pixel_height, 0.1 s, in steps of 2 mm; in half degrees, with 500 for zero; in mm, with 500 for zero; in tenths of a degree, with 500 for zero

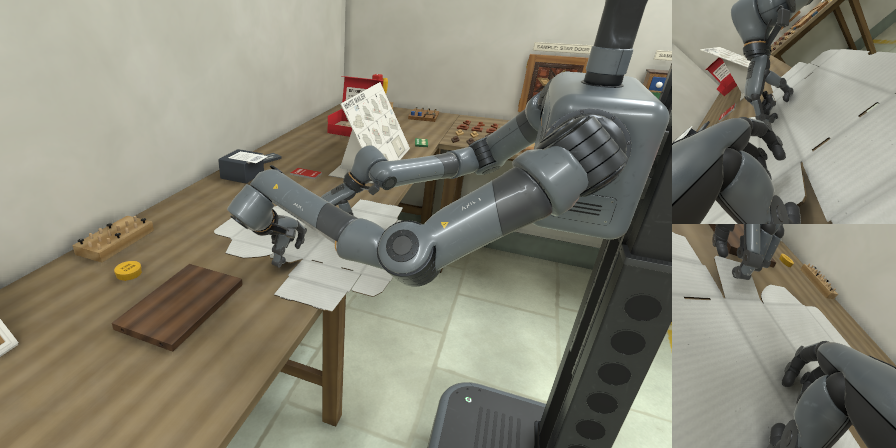R 0 614 1113, 1 100 0, -100 1 -9, 26, tips 17 17 107, 26 74 108, 6 44 75, -13 40 67. L -105 583 927, 4 99 12, -37 13 -92, 31, tips 18 -14 108, 27 -78 109, 6 -44 75, -13 -40 67. Base. Camera 1395, 1 47 88, 100 -2 0

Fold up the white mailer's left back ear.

R332233384500500497507t501499502i501511505m500500500r500500500 L290243416517501492496t500496498i500500500m500500500r500500500 B500500500
